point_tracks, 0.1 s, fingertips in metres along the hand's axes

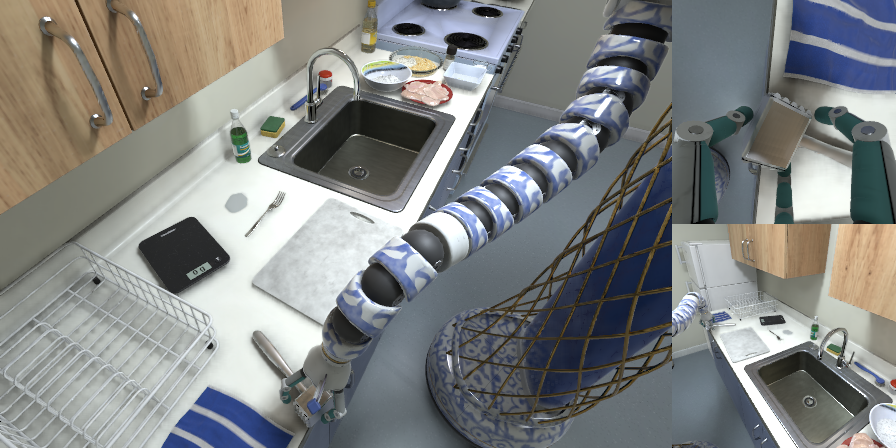R -50 345 755, -33 77 54, -64 -61 47, 79, tips 0 -47 147, 41 24 147, -41 24 147. Camera 1677, 2 -68 -73
0: (329.4, 361.2, 0.690)
1: (325.7, 416.5, 0.732)
2: (295.3, 375.9, 0.778)
3 thumb: (0.000, -0.047, 0.147)
4 index: (0.041, 0.024, 0.147)
5 middle: (-0.041, 0.024, 0.147)

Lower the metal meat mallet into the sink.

0: (328.8, 361.9, 0.690)
1: (325.1, 417.2, 0.732)
2: (294.8, 376.7, 0.778)
3 thumb: (0.000, -0.048, 0.147)
5 middle: (-0.041, 0.023, 0.146)
